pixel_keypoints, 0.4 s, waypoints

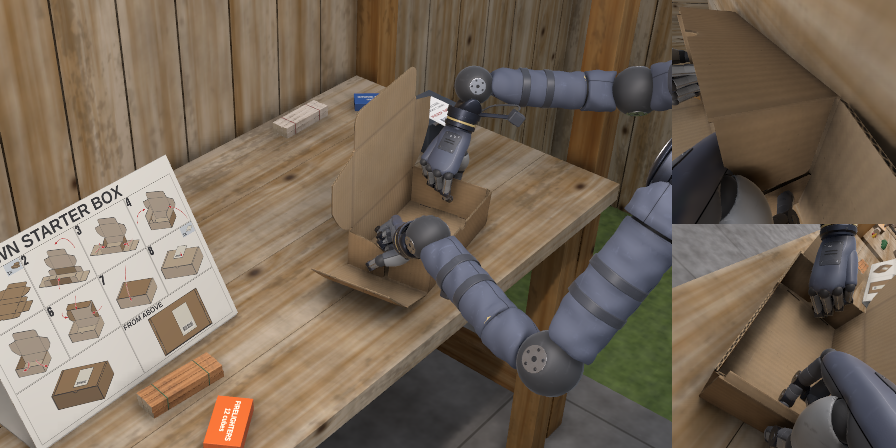R 219 -53 2045, 2 75 66, -55 56 -62, 3, tips 15 29 125, 19 49 120, 7 45 57, -10 43 56, -22 42 51. L 64 69 1905, -73 36 58, -47 35 -81, 0, tips 18 -36 107, 19 -50 108, 6 -46 64, -10 -43 56, -22 -42 51. Base. Camera 1180, 1 -82 -58

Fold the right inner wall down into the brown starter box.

R612404508614471507609479509t504537484i502485492m499500506r500499500l500500500 L584525503529564501536556504t504478484i503514491m500501499r500500500l500500500 B500500500
